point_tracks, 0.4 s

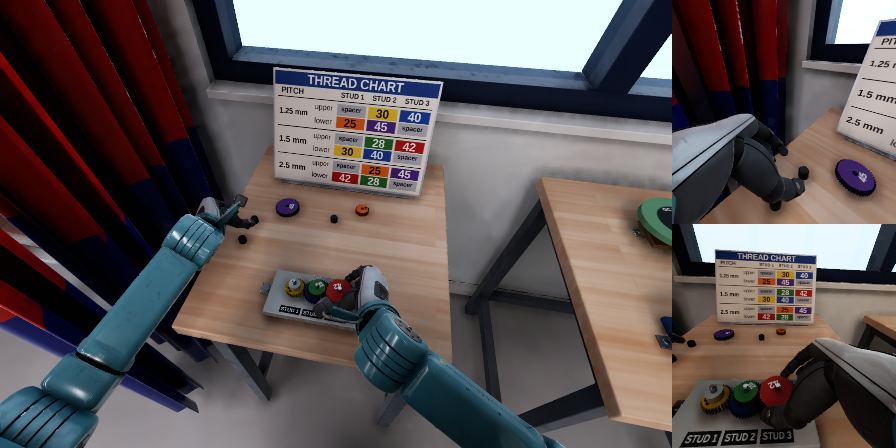R 11 125 593, -52 26 82, 54 -65 54, 32, tips 16 14 124, 15 77 125, 7 45 63. L -211 -16 708, 42 10 90, 77 49 -41, 25, tips 15 -19 124, 15 -75 125, 6 -43 74. Base. Head -4 50. Camera 1331, 0 -64 -77
0: (381.6, 283.4, 0.495)
1: (333.1, 300.7, 0.579)
2: (347.9, 279.4, 0.607)
3: (0.016, 0.014, 0.124)
4: (0.015, 0.077, 0.125)
5: (0.007, 0.045, 0.063)
10: (196.7, 208.1, 0.600)
11: (246.9, 220.7, 0.699)
12: (234.0, 211.1, 0.717)
13: (0.015, -0.019, 0.124)
14: (0.015, -0.075, 0.125)
15: (0.006, -0.043, 0.074)
base: (0.000, 0.000, 0.000)
head: (-0.069, 0.872)

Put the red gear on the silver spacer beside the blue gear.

0: (381.8, 283.1, 0.494)
1: (333.2, 300.6, 0.578)
2: (347.9, 279.3, 0.606)
3: (0.016, 0.013, 0.124)
4: (0.015, 0.078, 0.125)
10: (206.0, 208.8, 0.626)
11: (252.5, 220.4, 0.726)
12: (241.2, 212.1, 0.742)
13: (0.015, -0.022, 0.124)
14: (0.015, -0.072, 0.125)
15: (0.007, -0.043, 0.074)
